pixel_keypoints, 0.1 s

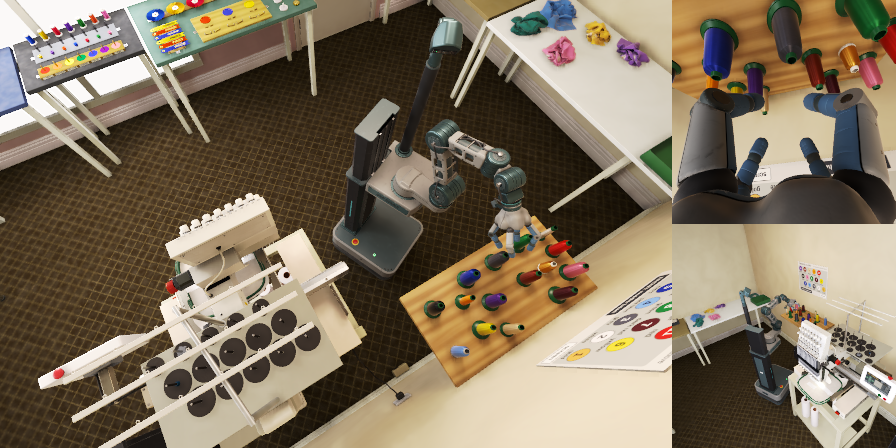R 641 77 1166, 31 84 45, 79 4 -62, 75, tips 0 -47 157, 47 0 157, 0 47 157, -47 0 157. Base. Camera 1338, 1 -38 -93

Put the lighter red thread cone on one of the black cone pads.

R684486509674527510705533488t500500500i501500500m500500500r500500500
